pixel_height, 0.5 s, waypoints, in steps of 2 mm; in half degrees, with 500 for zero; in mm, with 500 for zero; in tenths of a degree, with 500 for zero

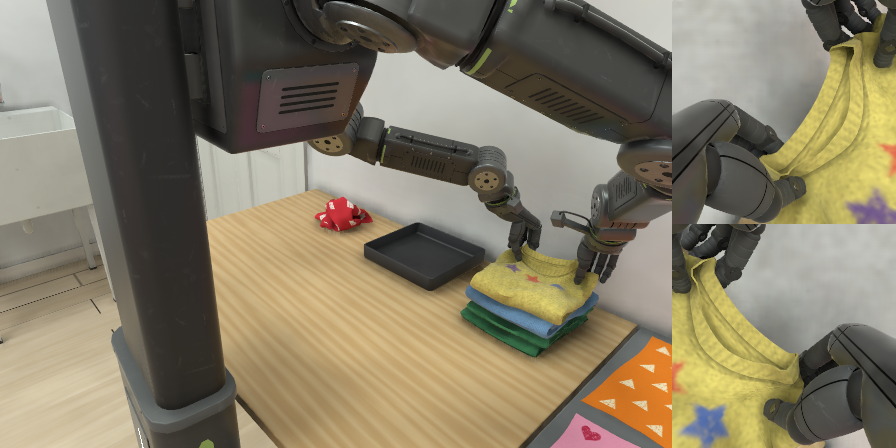R 439 458 748, -11 99 -2, 48 7 88, 1, tips 15 38 102, 15 54 106, 4 49 105, -11 45 103, -23 46 92. L 362 458 837, -4 99 -10, -94 -8 -34, 1, tips 15 -36 103, 19 -50 106, 4 -48 105, -11 -42 102, -24 -45 92. Base. Camera 1311, 0 42 91, 100 1 0

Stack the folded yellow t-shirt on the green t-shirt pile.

R578278426500500500545t497471502i503515499m500518500r500519500l499520501 L518255426500500500544t497526502i499483499m499481500r500477500l500479501 B500500500
